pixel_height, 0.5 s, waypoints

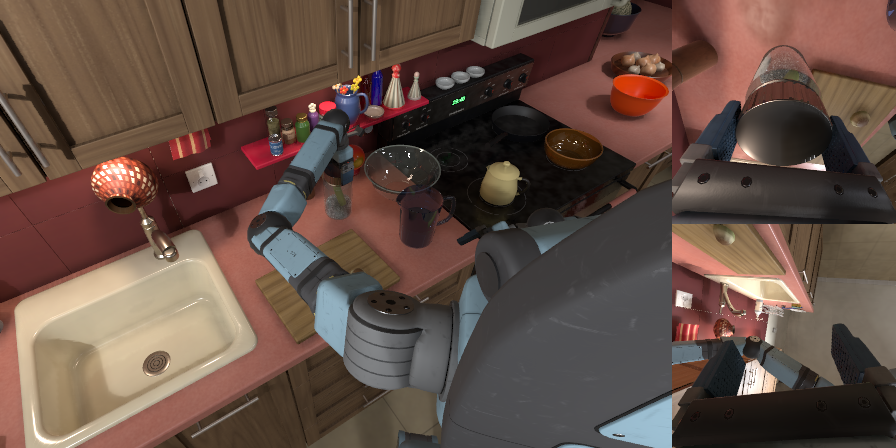R 297 780 615, -84 53 -12, 33 31 -89, 94. L -22 817 998, 0 100 1, 59 1 -81, 85. Camera 1036, -2 72 69, 100 3 0

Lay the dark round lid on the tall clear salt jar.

R435280159472539548500 L365199253499460499490
